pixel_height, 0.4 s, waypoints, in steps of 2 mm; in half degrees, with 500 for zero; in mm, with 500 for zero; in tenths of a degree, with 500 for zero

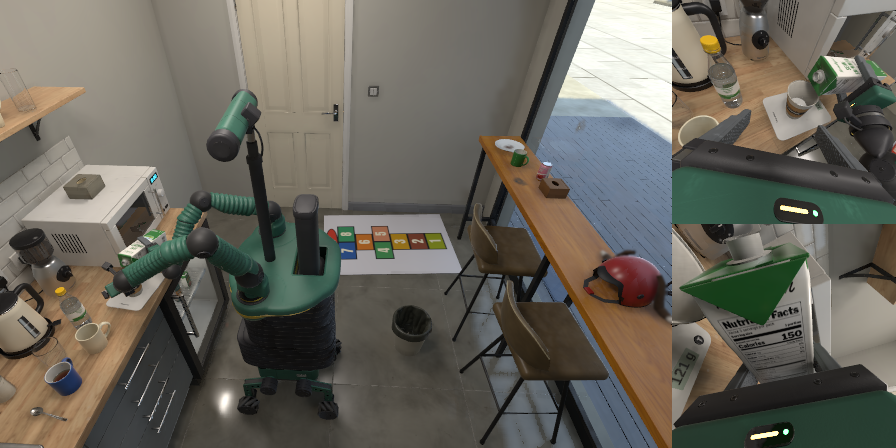R -872 1102 1209, -75 7 66, 5 -99 16, 67. L -823 1066 935, -52 69 50, 69 0 72, 110. Base. Camera 2176, 0 63 78, 100 0 0

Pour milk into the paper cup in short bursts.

R142245536497500501490 L122286555 B500500500
